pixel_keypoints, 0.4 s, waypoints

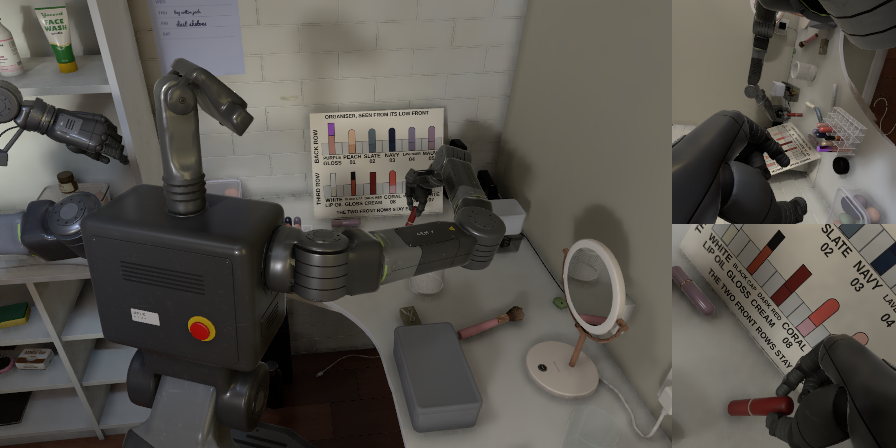R 217 -40 1419, -2 82 56, -43 -52 74, 6, tips 14 32 124, 15 62 125, 6 44 72, -10 41 64, -22 39 58. L -464 -134 1077, 26 34 91, -95 -8 30, 20, tips 15 -22 125, 16 -71 126, 6 -43 74, -10 -40 66, -21 -39 59. Base. Camera 862, -1 -82 -58

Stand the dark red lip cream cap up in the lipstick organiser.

R573409484570469487567464483t501505499i501495499m500500497r500500497l500502497 L238360500270402501288403499t500500500i500500500m500500500r500500499l500500500 B500500500
